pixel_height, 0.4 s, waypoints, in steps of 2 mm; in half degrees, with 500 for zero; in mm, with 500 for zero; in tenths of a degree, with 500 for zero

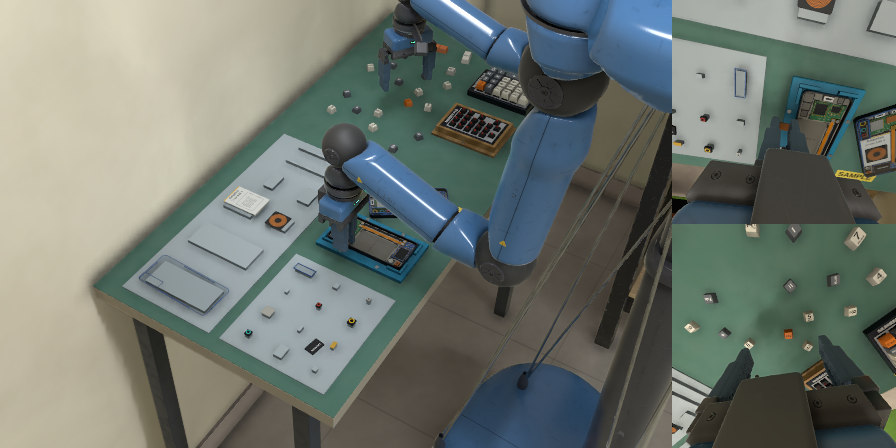R 150 1161 1609, 0 100 0, 92 0 39, 94. L 12 1183 1140, 0 100 -1, 54 1 84, 14. Base. Camera 2128, 0 71 71, 100 0 0

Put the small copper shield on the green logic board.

R405077483 L349215468501500500496 B499500500
